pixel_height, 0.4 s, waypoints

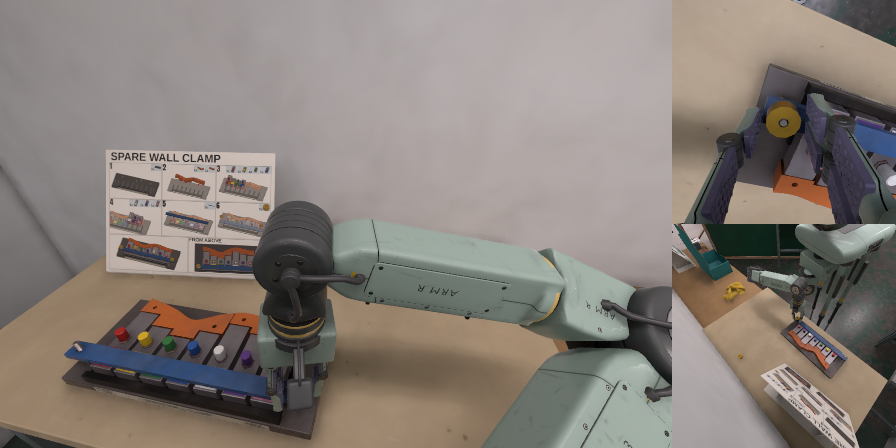R -54 403 209, -7 100 1, -99 -7 -15, 40. Base. Camera 481, 0 54 84, 100 0 0

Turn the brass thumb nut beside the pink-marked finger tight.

R297384078507399499460 B500500500
